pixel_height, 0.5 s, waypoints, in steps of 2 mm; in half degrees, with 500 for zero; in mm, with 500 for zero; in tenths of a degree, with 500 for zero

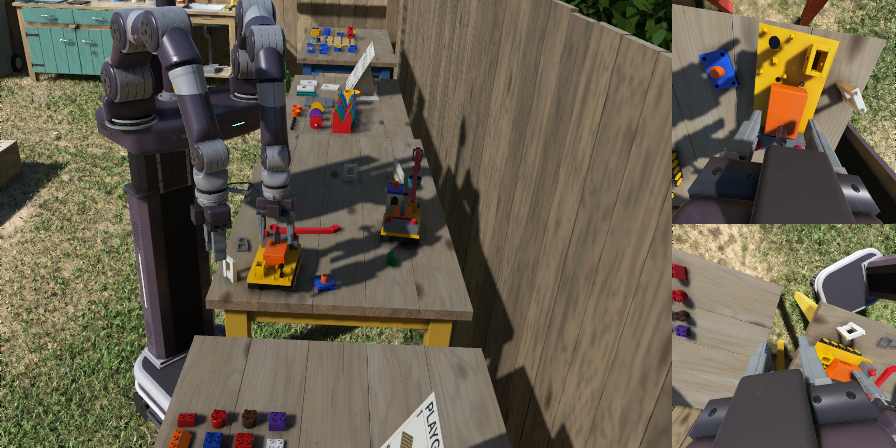R -241 672 1150, 0 100 1, -46 -1 89, 41. L -128 761 1381, 0 100 0, -100 0 7, 63. Base. Camera 1677, 2 46 89, 100 -4 0

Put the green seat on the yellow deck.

R215249503500500500500 L307230473500478500481 B500500500
